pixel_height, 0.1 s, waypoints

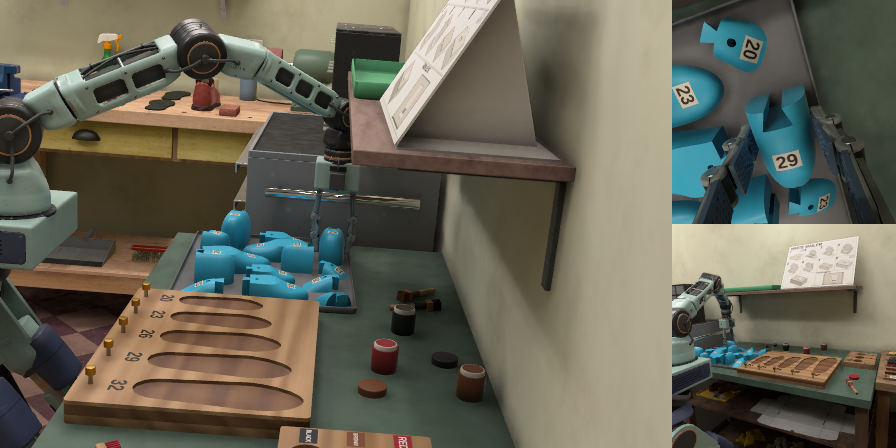R 33 530 1809, 0 100 1, 100 0 -2, 54. Base. Camera 573, 2 26 97, 100 -8 0

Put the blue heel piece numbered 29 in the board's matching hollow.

R330231068506501486490 B500500500
